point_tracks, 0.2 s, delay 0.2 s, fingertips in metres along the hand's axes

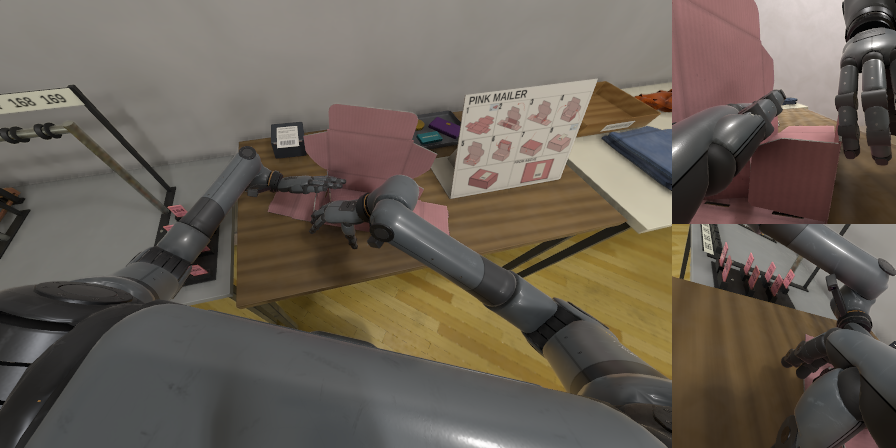R -5 31 598, -12 58 81, -90 -40 16, 96, tips 17 -13 122, 29 106 123, 6 107 124, -18 107 121. L -53 -52 689, 59 74 32, -81 55 23, 27, tips 58 -103 74, 33 -140 100, 6 -153 101, -22 -143 98. Base. Head 12 58. Camera 1370, 0 -53 -85
0: (339.1, 206.0, 0.502)
1: (352.9, 243.9, 0.589)
2: (313.8, 226.0, 0.607)
3 thumb: (0.017, -0.013, 0.122)
4 index: (0.029, 0.106, 0.123)
5 middle: (0.006, 0.107, 0.124)
6 ring: (-0.018, 0.107, 0.121)
10: (292.5, 174.3, 0.650)
11: (311.9, 210.2, 0.694)
12: (324.0, 201.6, 0.683)
13 thumb: (0.058, -0.103, 0.074)
14 index: (0.033, -0.140, 0.100)
15 middle: (0.006, -0.153, 0.101)
16 ring: (-0.022, -0.143, 0.098)
base: (0.000, 0.000, 0.000)
head: (0.202, 1.012)

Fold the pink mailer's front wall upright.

0: (339.2, 203.6, 0.509)
1: (353.0, 241.8, 0.595)
2: (314.4, 224.1, 0.615)
3 thumb: (0.018, -0.013, 0.122)
4 index: (0.029, 0.106, 0.124)
5 middle: (0.006, 0.108, 0.124)
6 ring: (-0.018, 0.107, 0.120)
10: (293.0, 176.3, 0.664)
11: (311.2, 212.3, 0.702)
12: (323.3, 203.8, 0.694)
14 index: (0.033, -0.142, 0.097)
15 middle: (0.006, -0.152, 0.102)
16 ring: (-0.021, -0.134, 0.106)
